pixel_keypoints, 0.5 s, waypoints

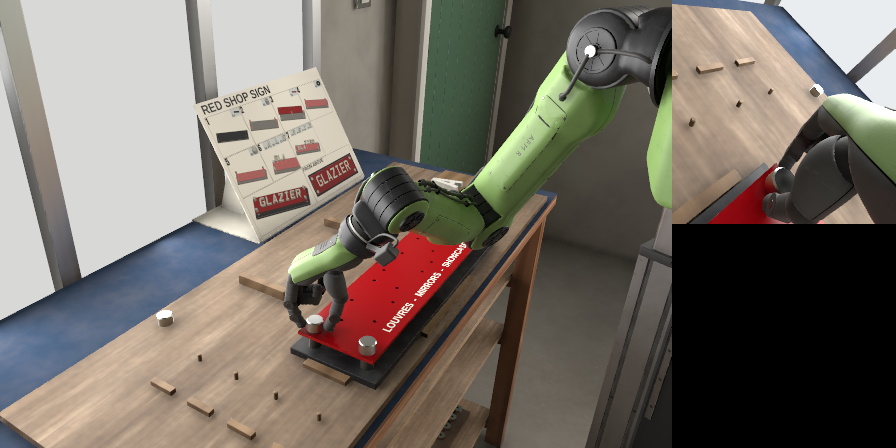R -29 141 852, -1 89 45, -99 -8 14, 14, tips 16 28 124, 15 68 125, 7 45 69, -10 42 62. Base. Camera 579, 1 -89 -45

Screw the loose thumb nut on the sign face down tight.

R478536500485644501473642499t487512499i512488499m500500500r500500500 B500500500
